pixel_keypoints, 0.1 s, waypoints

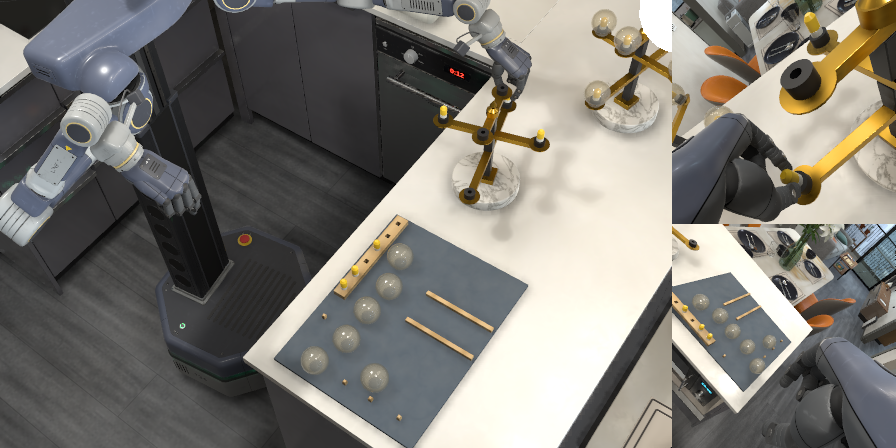R -286 -34 1550, 7 59 80, 94 24 -26, 24, tips 15 20 125, 15 74 126, 6 44 75, -10 40 66, -21 40 59. L 403 -304 1988, 8 61 79, -84 -39 38, 4, tips 15 -34 124, 16 -60 125, 7 -45 63, -10 -43 56, -22 -42 51. Base. Camera 1614, -8 -59 -80

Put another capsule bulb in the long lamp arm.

R328408500333468500354476500t501501500i499500500m500500500r500499500l500500500 L674246500665302501676308500t500503500i500497500m500500500r500501500l500500500 B500500500
